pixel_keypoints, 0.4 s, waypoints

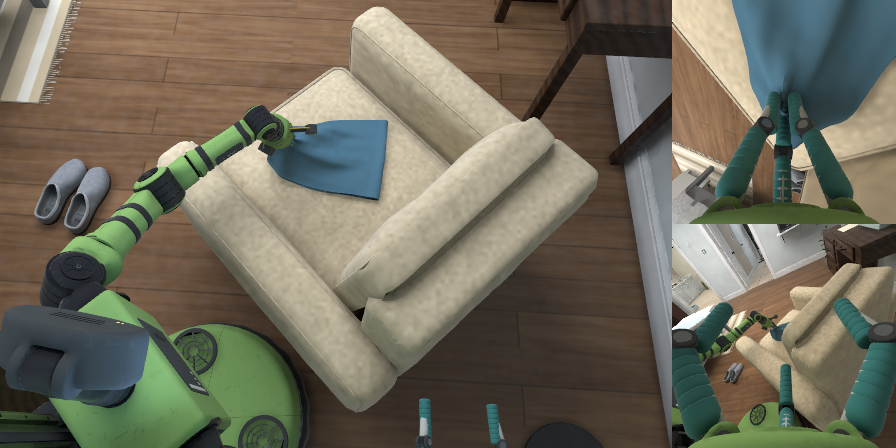R 147 238 687, 2 -90 44, 99 -4 -14, 102. L -128 -236 1448, 22 2 98, 48 87 -12, 10. Camera 1782, 0 -37 -93

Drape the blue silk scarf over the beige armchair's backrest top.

R616890500 L443333411461355418457344418
